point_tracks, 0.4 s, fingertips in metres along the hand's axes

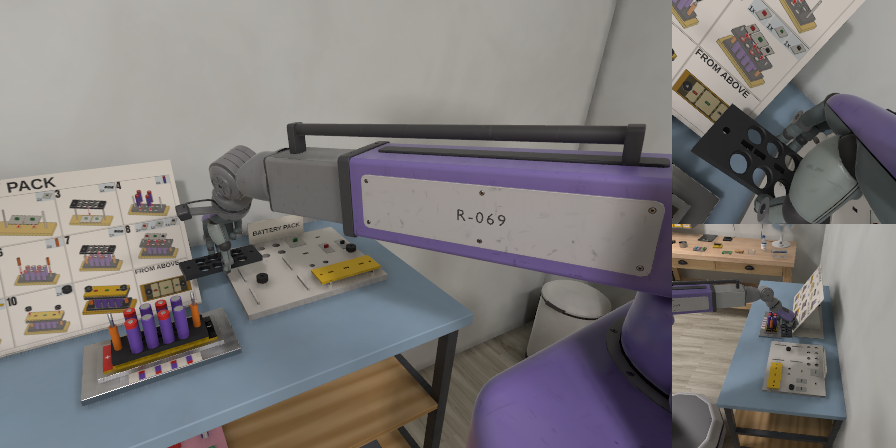R -224 66 782, 0 91 42, -53 -36 77, 51, tips 15 13 122, 23 79 123, 6 79 122, -8 28 67, -17 30 58. Base. Camera 1317, 0 -91 -42
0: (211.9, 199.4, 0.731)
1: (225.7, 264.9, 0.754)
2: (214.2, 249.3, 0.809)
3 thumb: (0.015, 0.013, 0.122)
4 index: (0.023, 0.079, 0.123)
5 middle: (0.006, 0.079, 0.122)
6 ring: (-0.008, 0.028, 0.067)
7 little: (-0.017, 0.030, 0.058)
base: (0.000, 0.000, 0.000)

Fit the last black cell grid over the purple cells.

0: (166.6, 203.7, 0.642)
1: (182.0, 276.0, 0.670)
2: (175.5, 261.1, 0.714)
3 thumb: (0.016, 0.027, 0.120)
4 index: (0.023, 0.071, 0.123)
5 middle: (0.006, 0.073, 0.122)
6 ring: (-0.008, 0.028, 0.063)
7 little: (-0.016, 0.031, 0.058)
